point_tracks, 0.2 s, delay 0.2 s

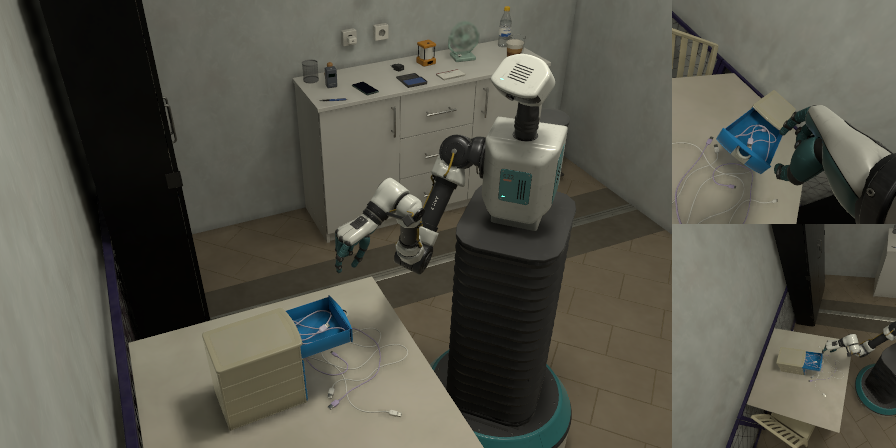R 31 111 1749, -21 90 39, -79 7 -60, 29, tips 6 17 124, 21 77 125, 6 45 64, -10 42 57, -22 41 52. Camera 1415, -5 -82 -57
0: (356.9, 224.4, 1.702)
1: (353.8, 264.1, 1.764)
2: (339.3, 266.1, 1.734)
3: (0.006, 0.017, 0.124)
4: (0.021, 0.077, 0.125)
5: (0.006, 0.045, 0.064)
6: (-0.010, 0.042, 0.057)
7: (-0.022, 0.041, 0.052)

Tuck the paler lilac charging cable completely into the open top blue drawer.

done
